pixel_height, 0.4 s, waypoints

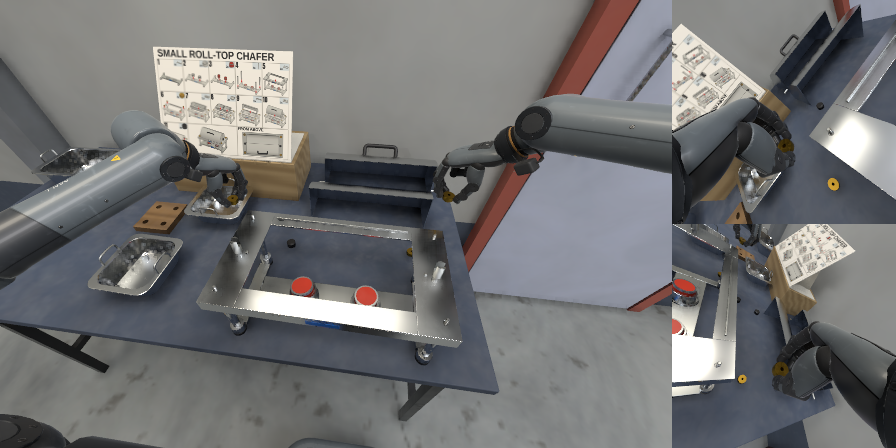R 254 369 455, -1 100 1, -74 -1 67, 17, tips 17 31 123, 25 66 125, 6 63 123, -14 43 56. L -248 404 482, -1 100 0, -49 -1 -87, 17, tips 17 -32 123, 25 -66 124, 6 -65 124, -14 -42 56. Base. Camera 603, 0 71 70, 100 0 0

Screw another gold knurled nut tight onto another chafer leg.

R448202243499467500485t502513496i499491498m500496499r500500500 L235194219501466500485t501489497i499506498m500505498r500501500
